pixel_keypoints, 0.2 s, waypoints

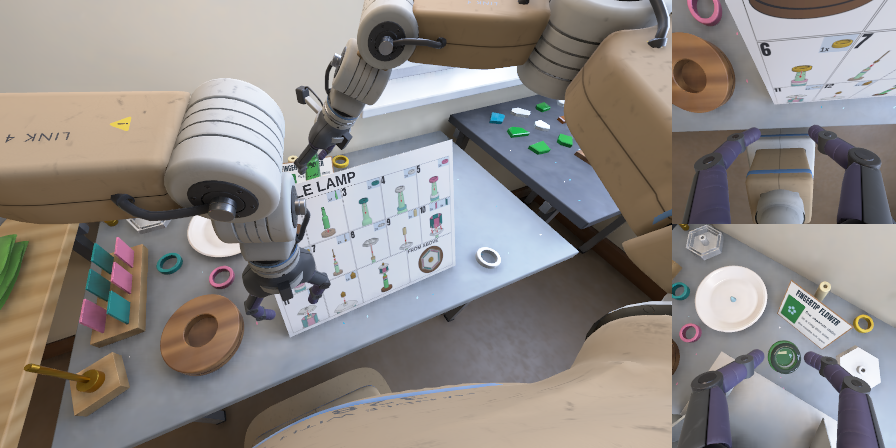R -51 -135 575, -37 32 87, 63 -61 49, 46, tips 0 -31 146, 0 31 147. L -73 132 429, 0 63 78, 93 -28 23, 55, tips 0 37 146, 0 -35 147. Base. Head -21 51. Camera 570, 0 -63 -78

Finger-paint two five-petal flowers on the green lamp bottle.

R495353500466417503484397497t500504500i500495500 L443565500t500500501i500500500 B500500500
